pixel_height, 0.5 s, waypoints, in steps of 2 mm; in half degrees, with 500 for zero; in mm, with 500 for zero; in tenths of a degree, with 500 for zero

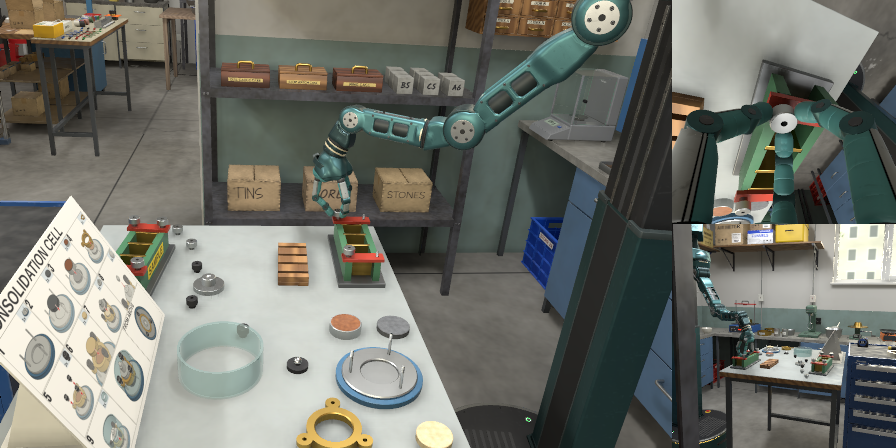R 49 603 1381, 21 98 -2, 98 -21 -7, 24, tips 0 -21 152, 18 10 153, -17 10 152. Base. Camera 1538, 3 42 91, 100 -7 0

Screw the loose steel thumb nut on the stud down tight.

R338209467500368501507t500497499i503502499m497502500 B500500500
